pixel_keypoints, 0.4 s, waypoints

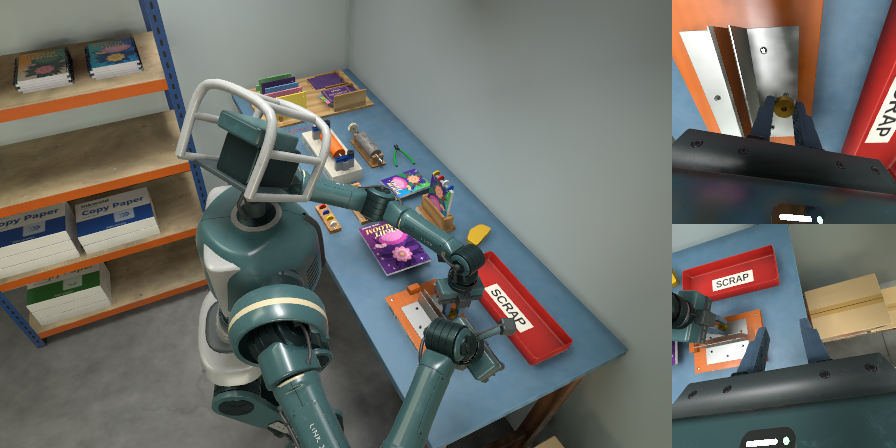R 309 264 926, 59 34 73, 41 65 -63, 40. L 308 232 1224, 0 71 71, 99 -11 11, 25. Base. Camera 1898, 0 -71 -71

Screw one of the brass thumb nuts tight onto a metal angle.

R629681500 L622588507617627507610630508 B500501500
